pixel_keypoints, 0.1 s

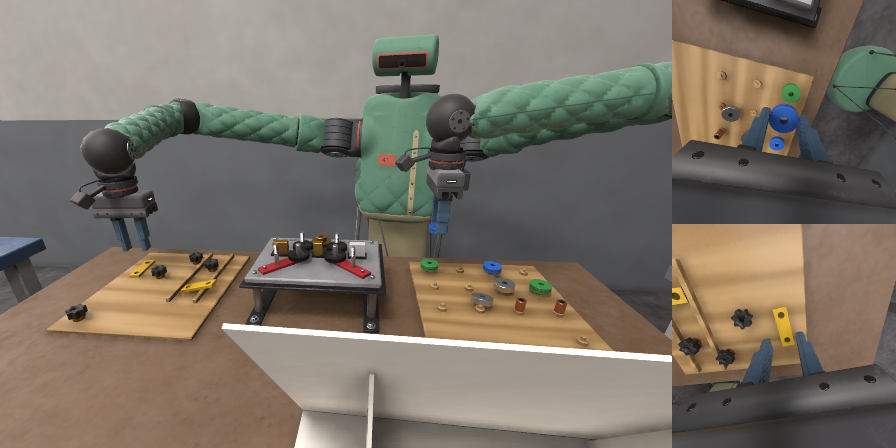R -449 47 716, 1 92 38, -100 2 0, 32. L 215 0 664, 2 92 38, 9 -38 92, 37. Camera 376, -1 -92 -38

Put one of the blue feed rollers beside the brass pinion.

R286453500 L580403480574484475578497488
